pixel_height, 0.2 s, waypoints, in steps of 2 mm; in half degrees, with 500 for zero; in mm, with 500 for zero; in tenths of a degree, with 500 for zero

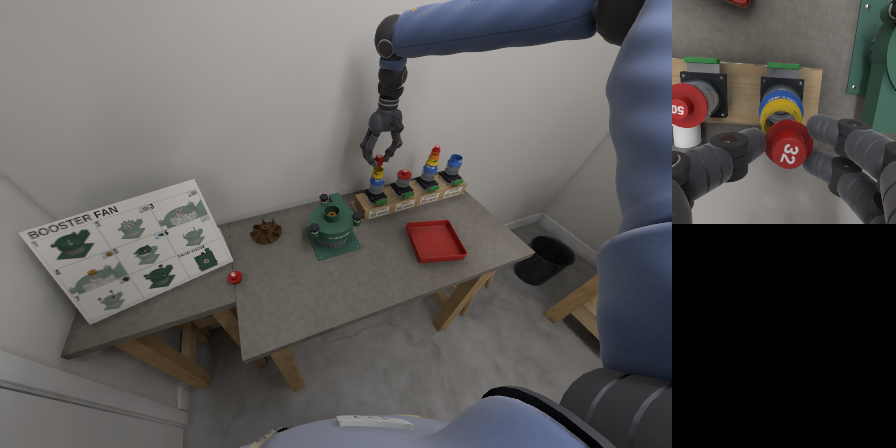R 154 485 779, -1 100 0, -94 -1 -35, 29, tips 0 -25 176, 15 26 177, -15 26 178. Base. Camera 1536, 0 73 69, 100 0 0

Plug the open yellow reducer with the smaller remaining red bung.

R379159520501500500486t500512496i500490497m500492497 B500501500
